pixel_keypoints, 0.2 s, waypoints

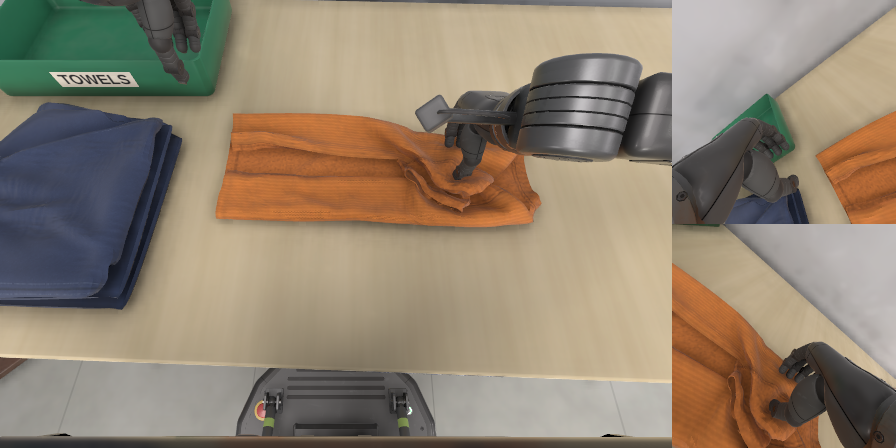R 175 -99 480, 0 43 90, 4 -90 43, 41, tips 15 19 124, 21 75 125, 4 75 125, -13 76 122, -28 77 110. L -187 -207 408, 0 43 90, 2 90 -43, 39, tips 15 -20 124, 21 -74 125, 4 -74 125, -13 -75 122, -27 -76 110. Base. Head 0 54. Camera 432, 0 -43 -90

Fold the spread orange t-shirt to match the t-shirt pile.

R651311526619428523615381518t500500500i500500500m500500500r500500500l500500500 L295108500t500500500i500500500m500500500r500501500l500500500 B500500500 E500499
